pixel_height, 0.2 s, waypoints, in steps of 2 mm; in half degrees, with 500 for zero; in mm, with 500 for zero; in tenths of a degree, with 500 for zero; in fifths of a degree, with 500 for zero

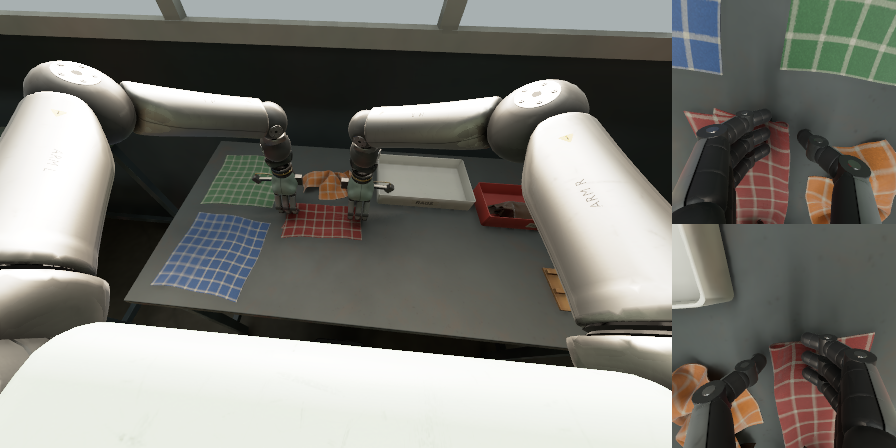R 73 599 461, 0 100 0, -9 0 -100, 40, tips 0 -30 145, 23 28 146, 0 28 146, -23 28 146. L -152 597 482, 1 100 1, 9 -1 100, 30, tips 0 25 145, 23 -23 146, 0 -23 146, -23 -23 146. Base. Head 5 56. Camera 1443, 0 83 55, 100 0 0

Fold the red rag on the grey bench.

R357205430500499500499t500500500i500500500m500500500r500501500 L289199430500500500501t500501500i500500500m500499500r500500500 B500500500 E497500
